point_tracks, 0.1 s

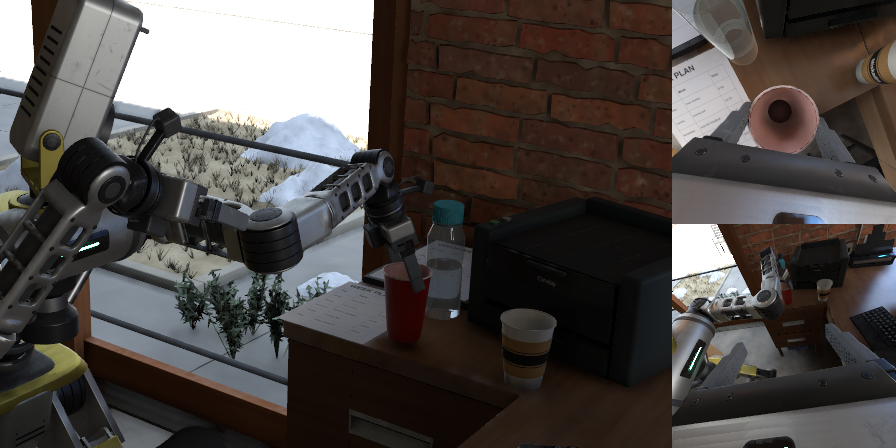R -169 -14 1384, 43 19 88, 87 17 -47, 110. L 125 87 1941, 31 86 40, 29 31 -90, 84. Camera 817, 3 -95 -31
0: (141.3, 190.4, 1.279)
1: (156.4, 203.2, 1.415)
2: (241.8, 220.5, 1.354)
10: (386.6, 213.5, 1.893)
11: (417.8, 284.3, 1.894)
12: (396.8, 263.0, 1.988)

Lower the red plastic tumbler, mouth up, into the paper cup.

0: (141.2, 190.3, 1.279)
1: (156.2, 203.2, 1.415)
2: (241.7, 220.5, 1.354)
10: (387.2, 195.2, 1.884)
11: (418.5, 266.2, 1.884)
12: (398.0, 246.3, 1.978)
